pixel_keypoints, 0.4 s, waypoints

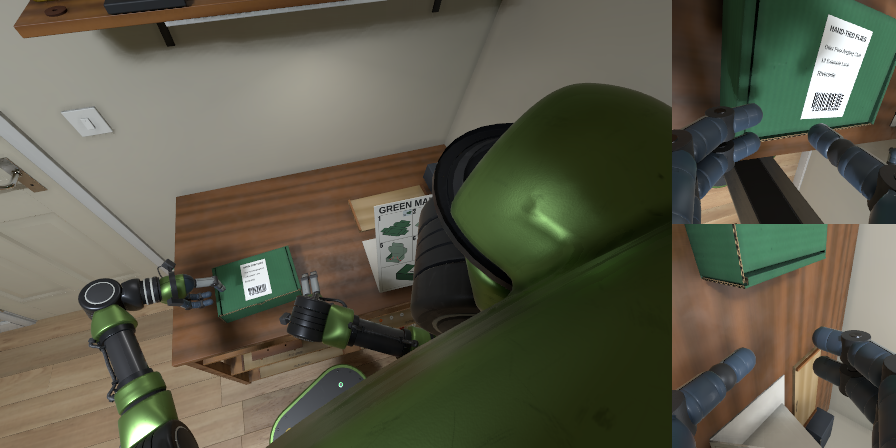R -60 171 808, -12 -33 94, -24 -91 -35, 40, tips 0 -29 145, 12 28 147, -12 28 146. L -329 186 798, 46 29 84, 79 -57 -23, 33, tips 0 26 145, 12 -23 147, -12 -24 147. Base. Head -41 57. Camera 1709, 0 -54 -84

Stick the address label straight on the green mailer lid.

R479633499480604497474581501t500500500i500500500m500499500 L299609481353606483338623484t500503500i500495500m500496500 B500500500 E501500
